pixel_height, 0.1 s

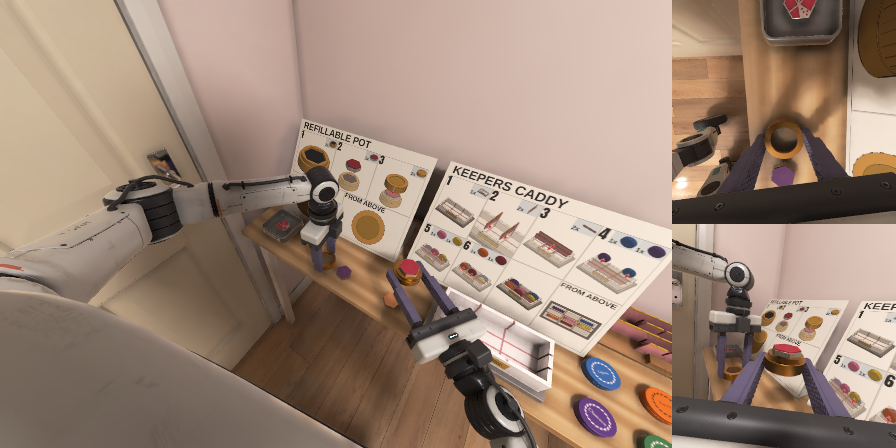R 152 465 292, -33 0 94, 94 1 33, 59. L -31 573 407, 0 100 0, 47 0 88, 59. Base. Camera 592, 0 73 69, 100 0 0

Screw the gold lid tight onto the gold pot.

R405271128500500500487 L326254038500500500488 B500500500
